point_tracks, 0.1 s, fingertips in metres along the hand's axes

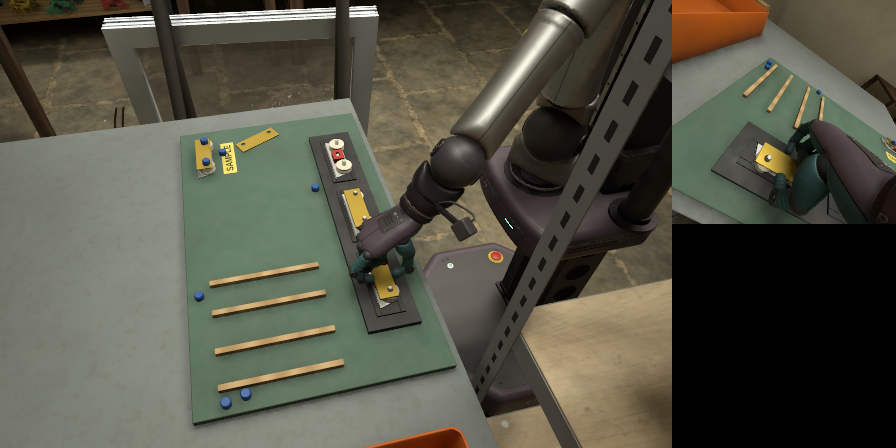R 78 93 850, 4 74 67, -97 18 -15, 18, tips 17 24 107, 17 68 108, 6 45 63, -10 42 56, -22 41 51. Base. Camera 737, 1 -66 -75
0: (383.2, 225.7, 0.770)
1: (391.8, 276.4, 0.853)
2: (370.4, 280.8, 0.847)
3 thumb: (0.017, 0.024, 0.107)
4 index: (0.017, 0.068, 0.108)
5 middle: (0.006, 0.045, 0.063)
6 ring: (-0.010, 0.042, 0.056)
7 little: (-0.022, 0.041, 0.051)
base: (0.000, 0.000, 0.000)

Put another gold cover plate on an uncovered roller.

0: (380.7, 216.5, 0.765)
1: (391.8, 268.2, 0.848)
2: (365.6, 273.0, 0.841)
3 thumb: (0.016, 0.019, 0.107)
4 index: (0.016, 0.074, 0.108)
5 middle: (0.006, 0.044, 0.068)
6 ring: (-0.010, 0.040, 0.059)
7 little: (-0.021, 0.040, 0.055)
